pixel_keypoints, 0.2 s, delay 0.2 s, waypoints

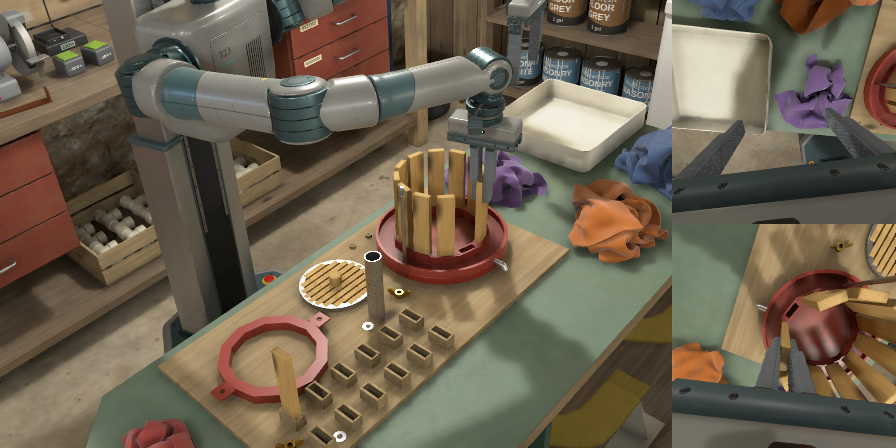R 287 -59 1430, 8 81 58, -86 -23 45, 11. L 428 -359 1665, 8 81 58, -51 54 -68, 128. Base. Camera 967, -9 -81 -58

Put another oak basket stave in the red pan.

R646379503648460505640456501 L689188500674284500696246500 B500500500
